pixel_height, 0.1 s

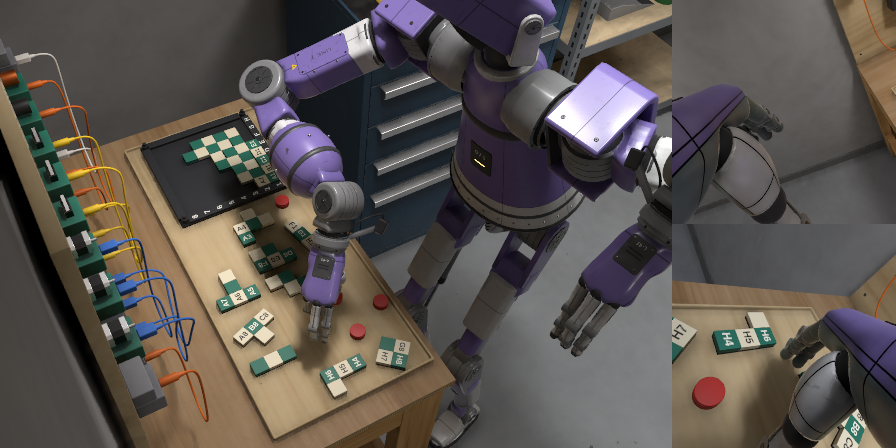R 14 1195 763, 2 100 0, -29 1 -96, 90, tips 15 -6 124, 24 99 125, 7 99 126, -10 40 66. L 347 826 538, 0 100 0, 76 0 65, 96, tips 15 12 123, 21 -106 124, 4 -106 125, -13 -107 122. Base. Camera 1260, 2 77 63, 100 -2 0

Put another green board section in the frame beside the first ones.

R334333061500538502500t500500500i500500500m500500500r500500500 L589308433500500500500
